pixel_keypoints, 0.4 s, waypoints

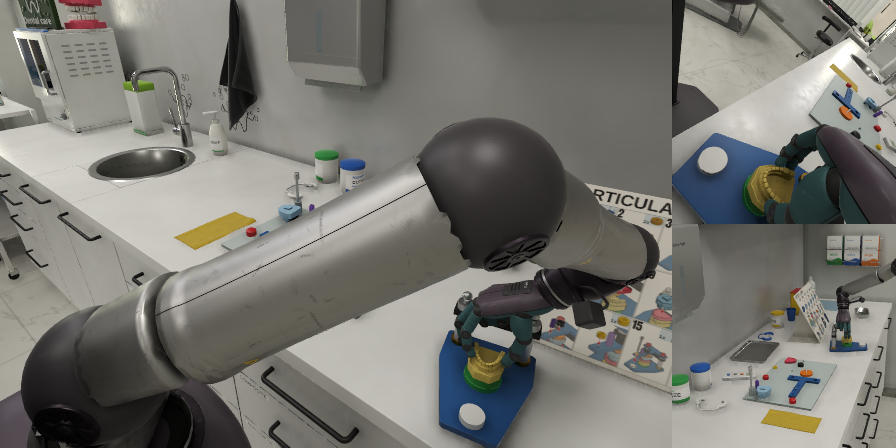R 238 200 626, -4 89 45, -89 -24 39, 38, tips 15 20 125, 23 72 125, 7 76 126, -10 43 56, -22 42 51. Base. Camera 549, -1 -88 -48

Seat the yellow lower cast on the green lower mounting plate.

R666606511663707514635692504t500511498i499498499m500492498r500499500l501500500 B500500500
